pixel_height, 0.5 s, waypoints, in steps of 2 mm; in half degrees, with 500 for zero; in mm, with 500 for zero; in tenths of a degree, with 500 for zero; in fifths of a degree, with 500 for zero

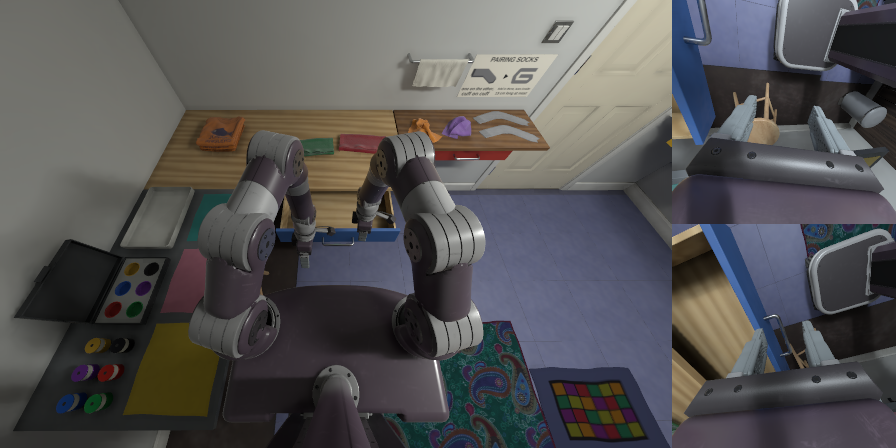R 105 777 412, 1 100 -3, -12 -2 -99, 51. L -110 792 318, -5 97 -22, -4 -22 -97, 74. Base. Head 0 60. Camera 1662, 0 87 50, 100 0 0

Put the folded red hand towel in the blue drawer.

R362231442500500500500 L306254435500500500500 B607465502
